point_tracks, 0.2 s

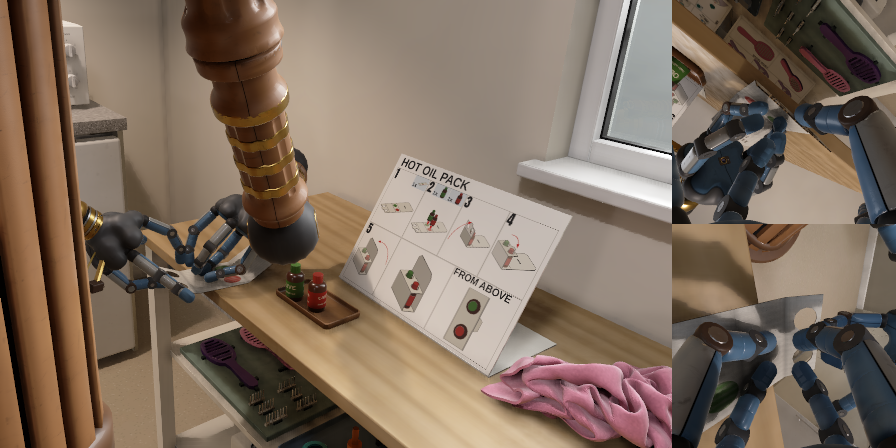R -281 91 1274, -64 76 -11, -77 -63 10, 31, tips 0 -24 178, 26 0 179, 0 26 179, -25 1 179. L -338 92 1235, 61 48 63, -58 81 -5, 36, tips 0 29 179, 146 0 157, 0 -27 179, -146 0 157. Base. Camera 603, 6 -93 -37
0: (238.5, 222.8, 1.287)
1: (210.1, 274.3, 1.272)
2: (192.0, 258.9, 1.277)
3: (0.000, -0.024, 0.178)
4: (0.026, 0.000, 0.179)
5: (0.000, 0.026, 0.179)
6: (-0.025, 0.001, 0.179)
10: (119.4, 241.1, 1.159)
11: (160.3, 279.5, 1.234)
12: (176.9, 257.0, 1.237)
13: (0.000, 0.029, 0.179)
14: (0.146, 0.000, 0.157)
15: (0.000, -0.027, 0.179)
16: (-0.146, 0.000, 0.157)
base: (0.000, 0.000, 0.000)

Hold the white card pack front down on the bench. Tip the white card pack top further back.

0: (237.9, 223.4, 1.287)
1: (210.1, 275.3, 1.272)
2: (190.9, 259.1, 1.277)
3: (0.000, -0.027, 0.179)
6: (-0.026, 0.000, 0.179)
10: (120.0, 239.2, 1.159)
11: (161.1, 277.5, 1.234)
12: (177.2, 255.6, 1.236)
13: (0.000, 0.027, 0.178)
14: (0.146, 0.000, 0.158)
15: (0.000, -0.028, 0.179)
16: (-0.147, 0.000, 0.158)
